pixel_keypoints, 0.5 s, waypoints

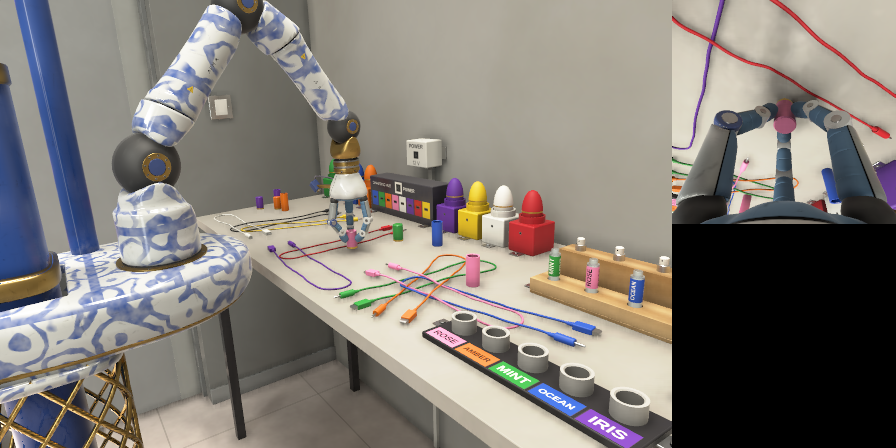R 36 26 1132, 7 96 25, 87 -19 46, 19, tips 0 -16 147, 16 8 147, -15 9 147. Base. Camera 360, -7 -96 -26

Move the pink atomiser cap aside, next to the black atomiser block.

R516405419514489423524485418t500506497i486496493m511495494 B500500500
